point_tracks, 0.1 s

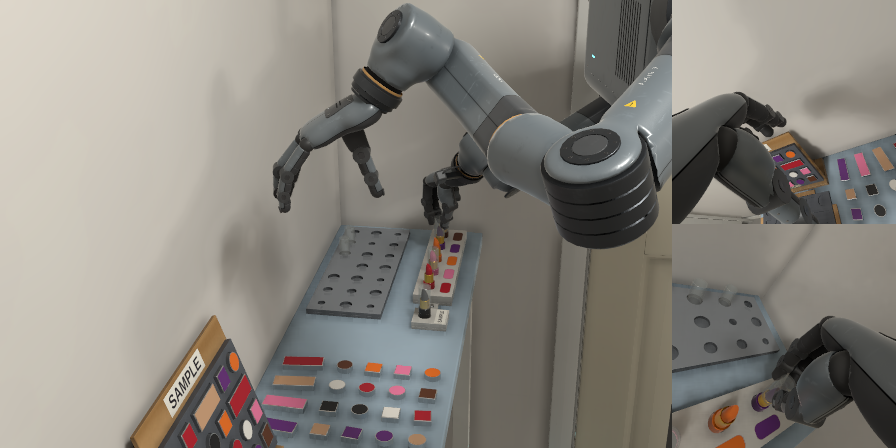R 201 -8 1787, 1 88 48, -45 -43 78, 10, tips 13 35 122, 25 61 125, 6 62 124, -14 43 56. L -7 -43 1184, 4 91 42, 100 -6 4, 96, tips 17 13 122, 29 -106 123, 6 -107 125, -18 -107 121. Base. Camera 821, -4 -91 -42
0: (441.1, 163.2, 1.729)
1: (442.4, 222.3, 1.775)
2: (434.1, 215.8, 1.799)
3: (0.013, 0.035, 0.122)
4: (0.025, 0.061, 0.125)
5: (0.006, 0.062, 0.124)
6: (-0.014, 0.043, 0.056)
10: (325.4, 100.3, 1.134)
11: (374.5, 187.1, 1.186)
12: (284.8, 192.6, 1.182)
13: (0.017, 0.013, 0.122)
14: (0.029, -0.106, 0.123)
15: (0.006, -0.107, 0.125)
16: (-0.018, -0.107, 0.121)
base: (0.000, 0.000, 0.000)

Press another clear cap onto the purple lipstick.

0: (441.1, 169.4, 1.734)
1: (440.9, 227.1, 1.784)
2: (435.4, 222.7, 1.800)
3: (0.021, 0.068, 0.106)
4: (0.023, 0.041, 0.117)
5: (0.006, 0.044, 0.116)
6: (-0.013, 0.043, 0.056)
10: (325.4, 100.6, 1.133)
11: (374.5, 187.3, 1.186)
12: (284.8, 192.9, 1.182)
